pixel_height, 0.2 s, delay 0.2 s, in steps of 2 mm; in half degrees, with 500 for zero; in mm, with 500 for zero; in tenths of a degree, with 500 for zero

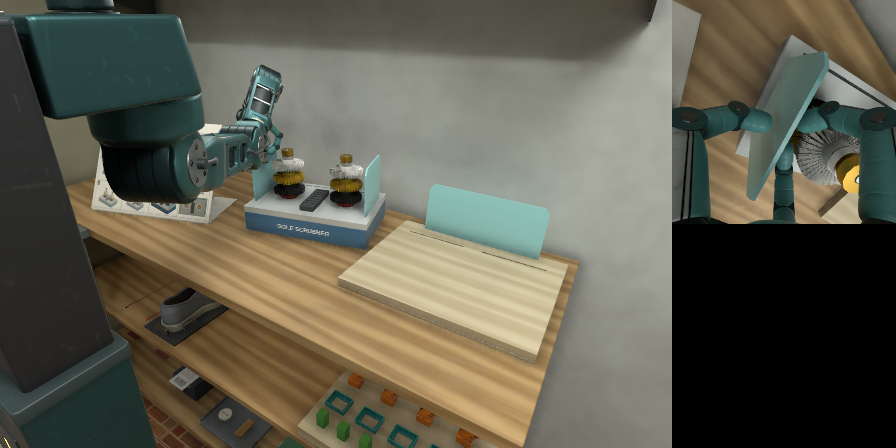R -207 379 1175, 15 96 23, 93 -6 -35, 25, tips 0 -21 136, 18 10 136, -18 11 137. Base. Camera 1366, 0 45 89, 100 0 0

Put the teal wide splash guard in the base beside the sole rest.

R266157493500500500501t500500500i500500500m500500500 B500500500
